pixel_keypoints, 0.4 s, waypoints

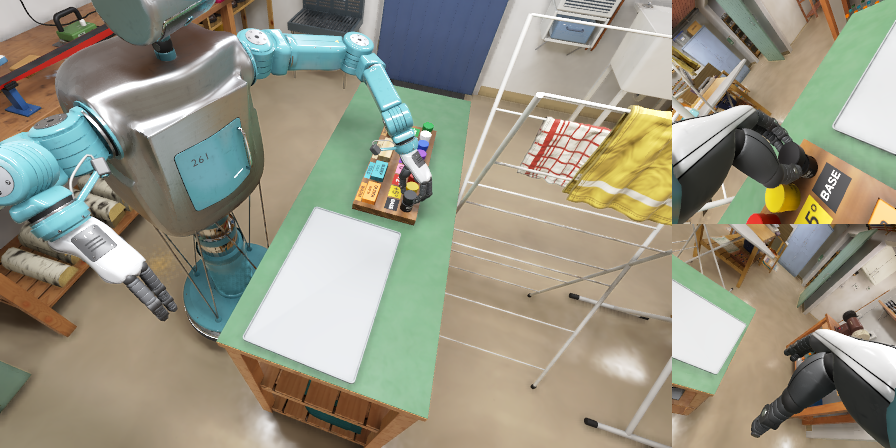R -302 100 531, -4 63 78, 81 48 -34, 96, tips 15 -12 123, 21 106 124, 4 106 125. L 219 -87 992, -5 63 78, -75 -54 38, 30, tips 15 -24 124, 23 -69 125, 6 -68 125. Base. Camera 797, 4 -63 -78

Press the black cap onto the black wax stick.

R272527500 L583409503569450500578459506t502474492i498515496m499511496 B500500500
